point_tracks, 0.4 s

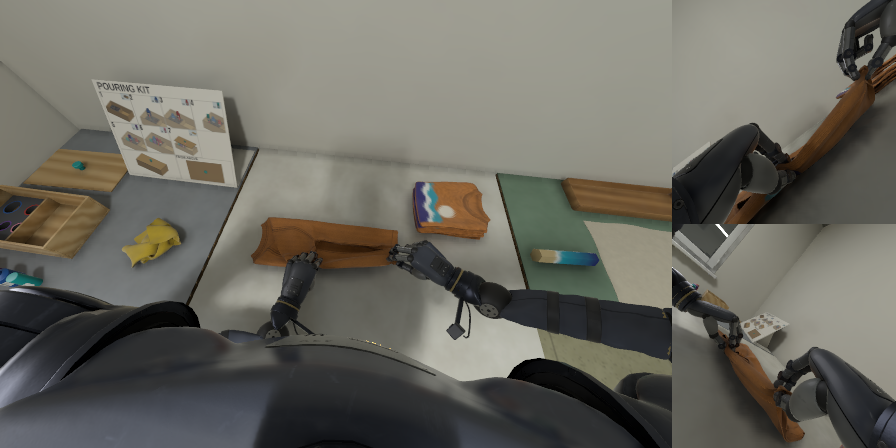R 154 93 593, -52 0 85, -58 -74 -35, 0, tips 16 41 123, 24 56 125, 7 55 125, -10 43 56, -22 42 51. L -53 108 637, 25 -27 93, -23 92 33, 0, tips 15 -37 126, 21 -52 126, 4 -52 126, -13 -47 122, -28 -49 109. Base. Head 8 60. Camera 638, 0 -50 -87
0: (434.2, 265.4, 0.490)
1: (395.2, 260.9, 0.596)
2: (391.5, 255.7, 0.589)
3: (0.016, 0.041, 0.123)
4: (0.024, 0.056, 0.125)
5: (0.007, 0.055, 0.125)
6: (-0.010, 0.043, 0.056)
7: (-0.022, 0.042, 0.051)
10: (299.7, 282.9, 0.525)
11: (315.7, 264.0, 0.640)
12: (317.2, 257.9, 0.634)
13: (0.015, -0.037, 0.126)
14: (0.021, -0.052, 0.126)
15: (0.004, -0.052, 0.126)
16: (-0.013, -0.047, 0.122)
17: (-0.028, -0.049, 0.109)
base: (0.000, 0.000, 0.000)
head: (0.141, 1.049)

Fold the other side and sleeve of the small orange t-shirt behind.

0: (434.8, 266.2, 0.492)
1: (395.8, 261.5, 0.598)
2: (392.2, 256.3, 0.591)
3: (0.017, 0.052, 0.118)
4: (0.022, 0.050, 0.122)
5: (0.006, 0.049, 0.122)
6: (-0.011, 0.042, 0.056)
7: (-0.021, 0.042, 0.051)
10: (299.3, 283.3, 0.525)
11: (315.4, 264.3, 0.640)
12: (316.8, 258.3, 0.633)
13: (0.017, -0.059, 0.117)
14: (0.020, -0.039, 0.121)
15: (0.005, -0.045, 0.123)
16: (-0.013, -0.046, 0.122)
17: (-0.028, -0.050, 0.109)
head: (0.143, 1.047)
